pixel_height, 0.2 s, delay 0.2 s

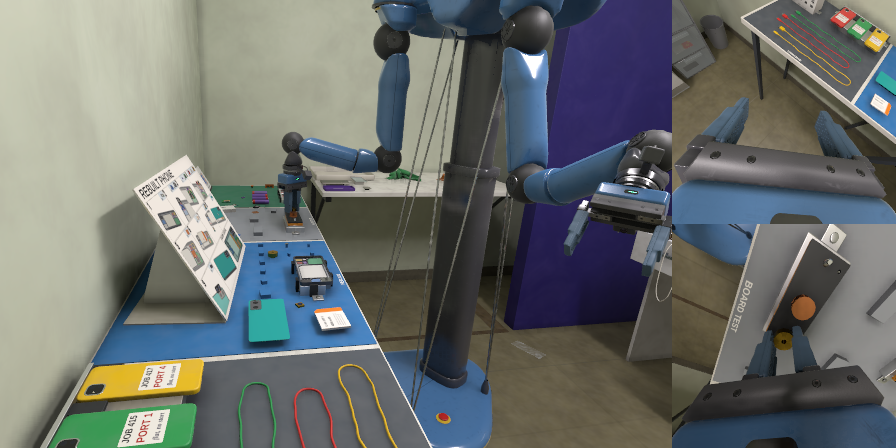R -136 387 1423, 0 100 0, -65 0 -76, 25. L 422 215 602, -54 64 -54, -71 0 70, 94. Base. Camera 438, 1 29 96, 100 -4 0

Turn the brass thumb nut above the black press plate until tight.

R291207051500595500475 L606254223 B500500500
